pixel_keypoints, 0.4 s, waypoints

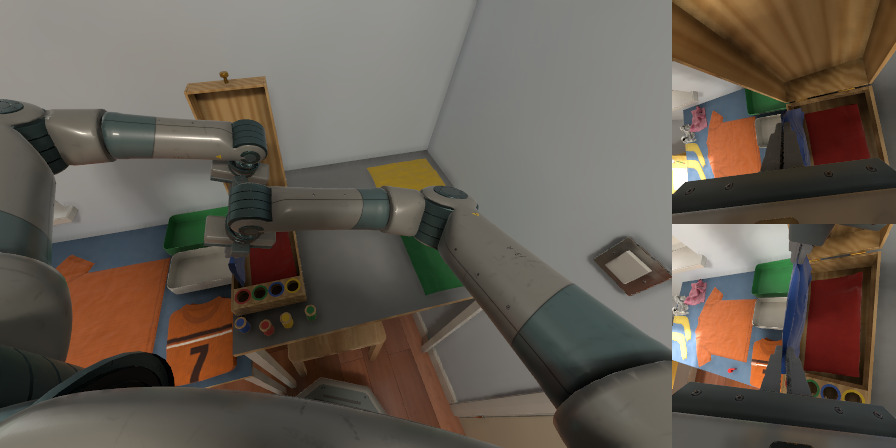R -254 70 622, -46 36 81, 89 9 46, 9. L -297 -76 735, -45 36 82, 89 9 45, 2. Base. Head 10 52. Camera 677, 0 -61 -79

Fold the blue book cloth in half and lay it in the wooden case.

R408522524396544523406545517 L408434520404464514400464520 B500500500 E499500
